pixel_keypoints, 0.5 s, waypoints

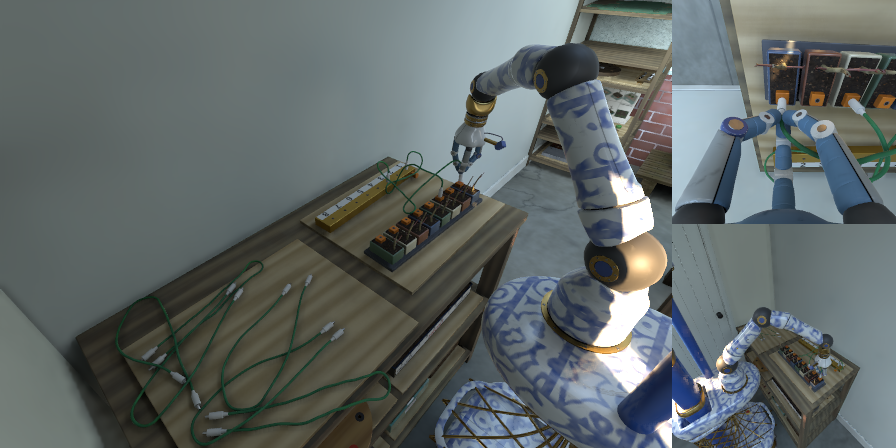R 386 -174 1114, -2 74 67, -96 16 -21, 0, tips 0 -13 148, 7 3 148, -4 1 148. Base. Camera 1537, -3 -78 -63

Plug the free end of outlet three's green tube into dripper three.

R631368513626421508620422508t500508497i487494494m511495494 B500500500
